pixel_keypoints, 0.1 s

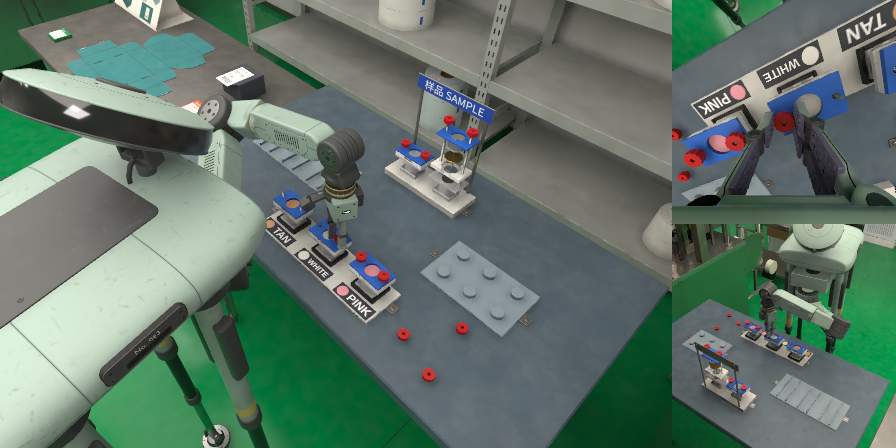R 9 29 1071, 0 68 73, -28 -70 66, 24. Base. Camera 899, 0 -68 -73

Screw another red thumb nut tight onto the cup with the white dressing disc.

R503461500502526502504509498
